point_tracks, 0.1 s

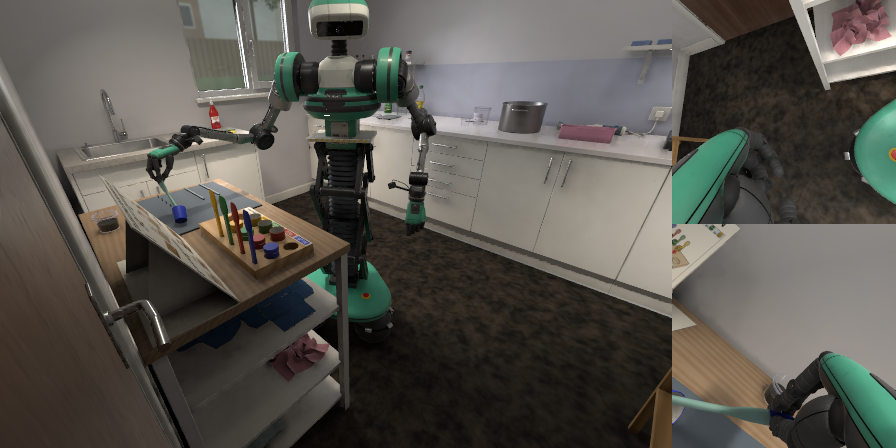R -661 -169 1125, -19 97 17, -59 3 -81, 0, tips 15 38 124, 24 50 126, 6 51 124, -10 43 55, -22 42 51. L 310 23 1261, 14 61 78, 22 -79 57, 12, tips 17 -28 107, 18 -67 108, 6 -43 74, -10 -40 66, -22 -39 59. Base. Camera 1347, -3 -89 -46
0: (161.4, 145.5, 1.104)
1: (161.3, 178.1, 1.133)
2: (155.7, 177.6, 1.117)
3: (0.015, 0.038, 0.124)
4: (0.024, 0.050, 0.126)
5: (0.006, 0.051, 0.124)
6: (-0.010, 0.043, 0.055)
7: (-0.022, 0.042, 0.051)
10: (410.5, 210.2, 1.167)
11: (409.2, 225.5, 1.270)
12: (408.6, 231.6, 1.252)
13: (0.017, -0.028, 0.107)
14: (0.018, -0.067, 0.108)
15: (0.006, -0.043, 0.074)
16: (-0.010, -0.040, 0.066)
17: (-0.022, -0.039, 0.059)
base: (0.000, 0.000, 0.000)

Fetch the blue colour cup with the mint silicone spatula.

0: (163.1, 142.6, 1.077)
1: (161.7, 175.3, 1.115)
2: (156.1, 174.9, 1.098)
3: (0.018, 0.054, 0.118)
4: (0.023, 0.046, 0.124)
5: (0.005, 0.045, 0.121)
14: (0.017, -0.067, 0.108)
17: (-0.021, -0.039, 0.059)
